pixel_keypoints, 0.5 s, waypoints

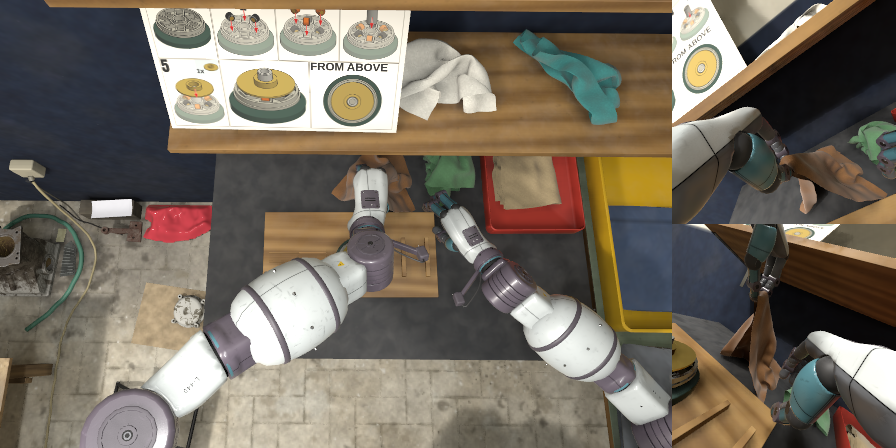R 240 -12 1162, -29 -21 93, -31 -90 -30, 43, tips 21 26 153, 30 90 155, 6 90 154. L 72 -75 1044, -2 -10 99, 4 99 11, 0, tips 21 -49 151, 29 -67 154, 5 -65 152. Base. Camera 1209, 0 -26 -97

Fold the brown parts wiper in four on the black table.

R620517502597515503596474500t500500500i501500500m500500500 L543451485538453487538439486t502484494i500511496m500503498 B500500500
